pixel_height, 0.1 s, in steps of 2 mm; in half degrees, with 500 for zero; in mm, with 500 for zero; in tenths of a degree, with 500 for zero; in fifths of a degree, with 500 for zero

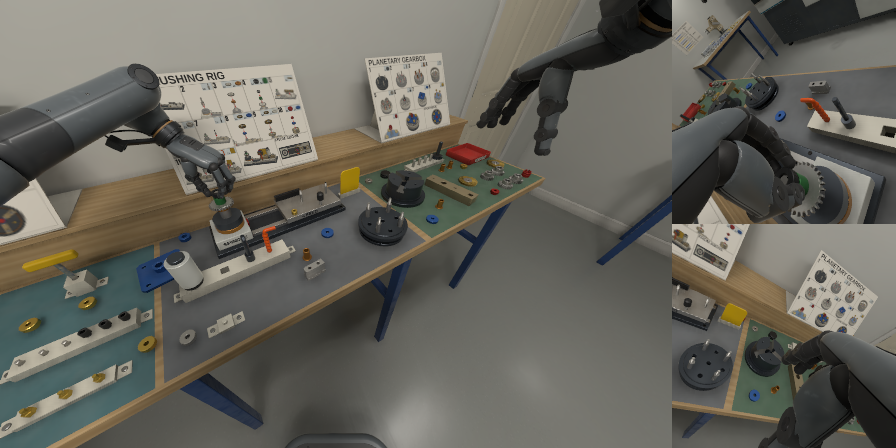R 292 133 376, 0 100 0, -17 0 99, 96, tips 17 -13 122, 29 106 123, 6 107 125, -18 107 121. L -308 319 480, -1 100 2, -100 -1 4, 19, tips 20 -29 123, 25 -63 124, 6 -66 124, -14 -42 57. Base. Head 0 42. Camera 1343, 0 67 74, 100 0 0

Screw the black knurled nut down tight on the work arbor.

R512131604500500500500 L215190511499516499486t494491498i500503499m500507498r500499499 B500500500 E500500
